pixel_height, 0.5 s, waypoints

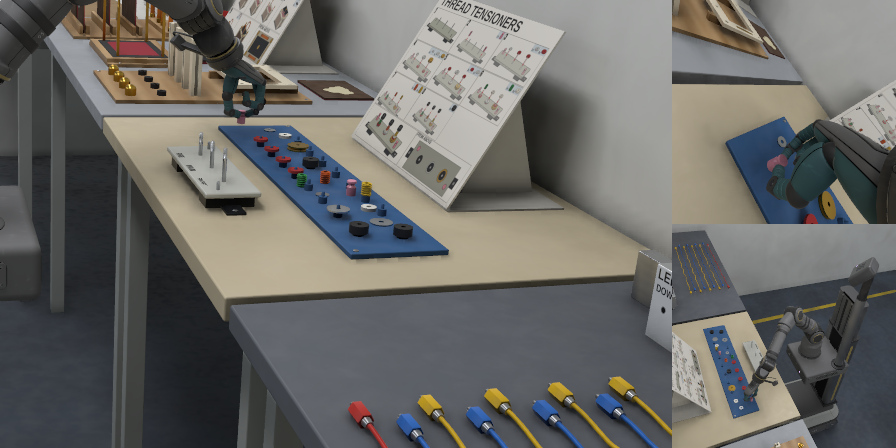R -122 436 1877, 0 100 0, 80 0 60, 2, tips 15 27 90, 15 48 92, 5 36 56. Base. Camera 470, 3 31 95, 100 -8 0

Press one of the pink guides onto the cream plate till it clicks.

R227119055500512501498t501506498i501494497m500501497 B500500500
